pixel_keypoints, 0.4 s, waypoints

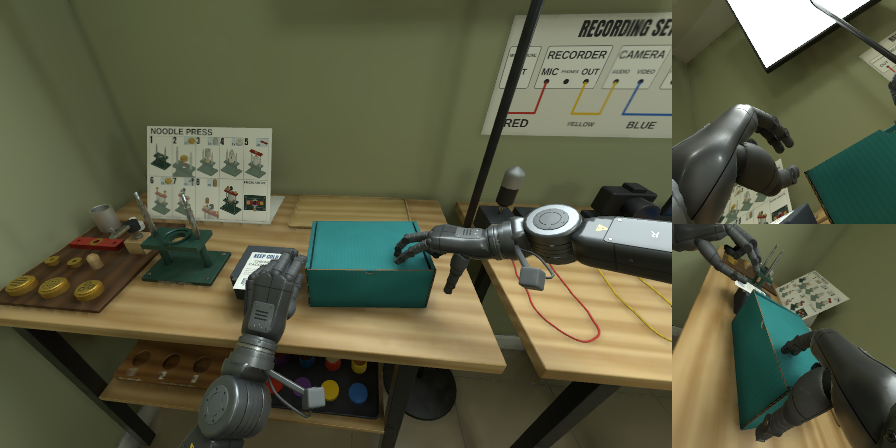R 175 95 546, -33 67 67, -82 -56 16, 96, tips 15 -12 123, 23 98 126, 6 106 125, -10 40 66, -21 39 60. L -70 84 503, 22 -35 91, -7 92 38, 23, tips 15 -27 124, 24 -65 125, 6 -66 125, -10 -40 65, -22 -40 59. Base. Head 6 29. Camera 491, -1 -83 -56

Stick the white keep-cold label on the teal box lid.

R621519501609601501560550500t500500500i500500499r500500500l500500500 L406672520432611519431580511t499502500i500497500m500499500r499500500l501500499 B500500500 E500500
